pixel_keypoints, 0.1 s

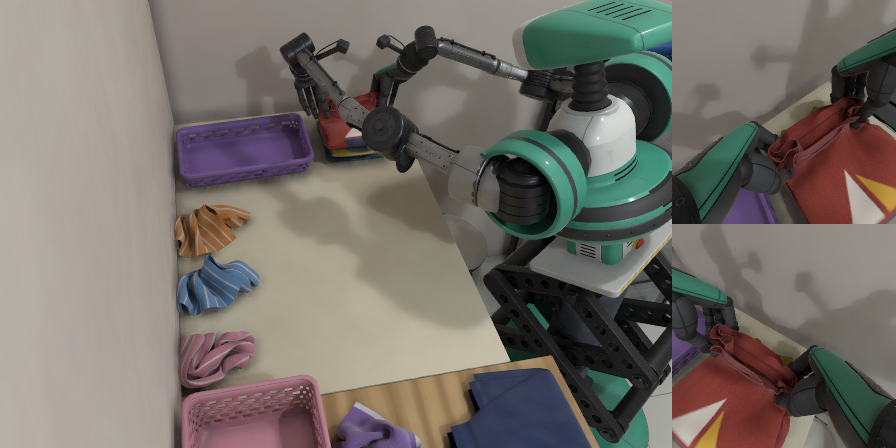R 101 -297 1666, -29 90 32, -39 -42 82, 3, tips 14 37 125, 21 55 126, 4 55 127, -13 49 122, -28 50 109. L -25 -281 1640, 27 85 46, 5 46 -89, 2, tips 17 -41 123, 21 -59 125, 4 -57 125, -12 -53 121, -28 -55 109. Base. Camera 1772, 0 -72 -69

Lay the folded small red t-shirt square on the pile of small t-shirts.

R553259500540329499535324503t501500499i500503499m500503498r501509500l499510501 L476266501489336500489329504t498507501i500499500m500497500r500492500l500494500 B500500500
